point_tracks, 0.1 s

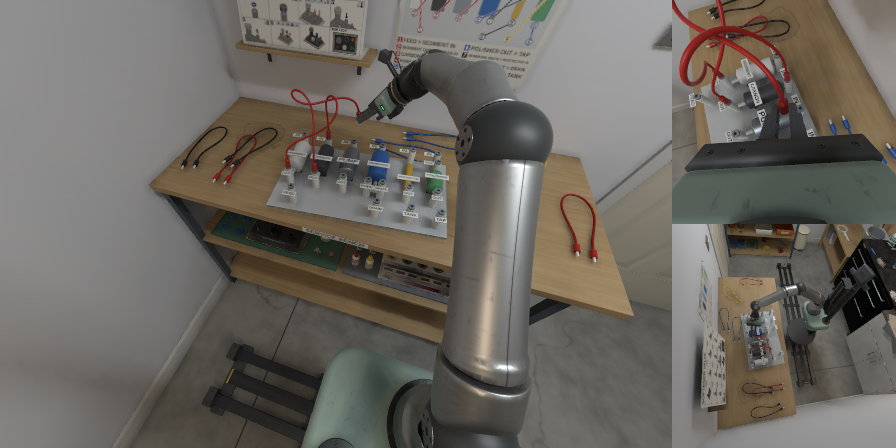R 78 -310 760, -61 15 78, 51 -68 52, 14. Base. Camera 1423, 0 -59 -80
0: (394.3, 93.6, 0.666)
1: (359.2, 118.6, 0.751)
2: (364.5, 113.1, 0.768)
base: (0.000, 0.000, 0.000)

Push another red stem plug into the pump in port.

0: (392.1, 100.5, 0.718)
1: (356.7, 118.2, 0.795)
2: (359.3, 114.9, 0.806)
